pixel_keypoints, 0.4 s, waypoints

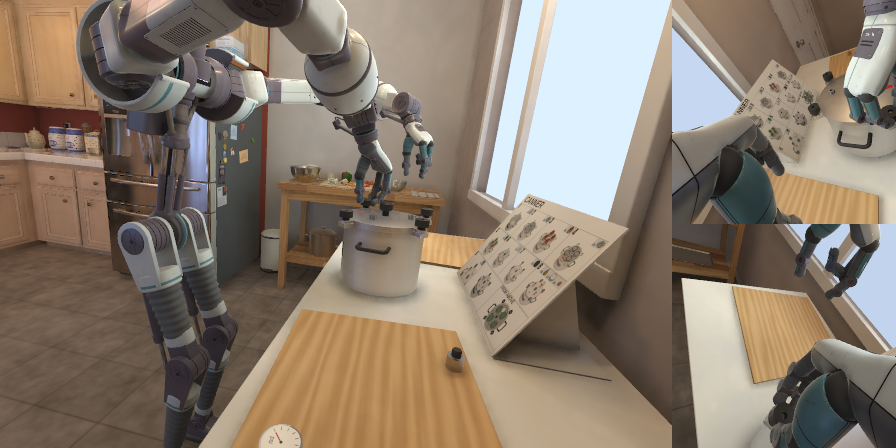R 91 -76 955, -25 96 15, 82 13 55, 21, tips 21 37 153, 34 78 154, 8 78 154. L 268 -179 1104, -9 97 24, -45 -25 86, 37, tips 21 -19 154, 21 -97 155, 9 -55 93. Base. Camera 1213, 8 -97 -24

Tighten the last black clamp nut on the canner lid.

R541402485525458514534463486t504532488i497484494m500486494 L582366500573418496581421504t500500500i500500500m500500500 B500500500
